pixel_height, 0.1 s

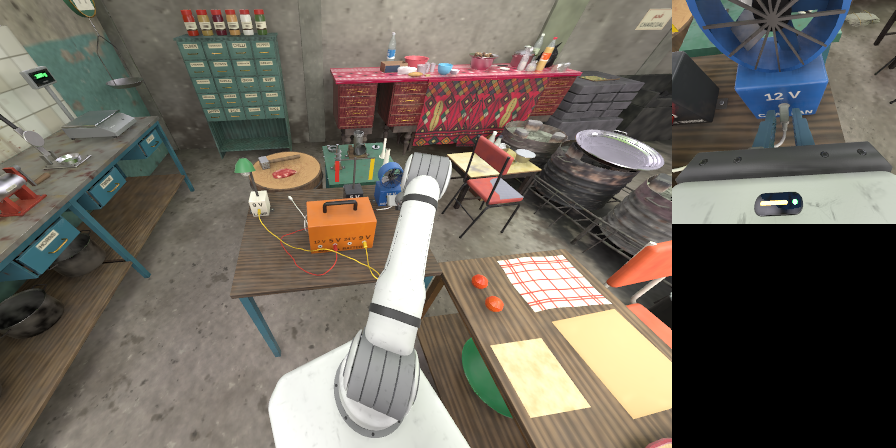R 271 696 865, -10 63 77, 99 1 12, 22. Base. Camera 757, 0 71 71, 100 0 0

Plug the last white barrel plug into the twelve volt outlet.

R391195095500499500500 B500500500
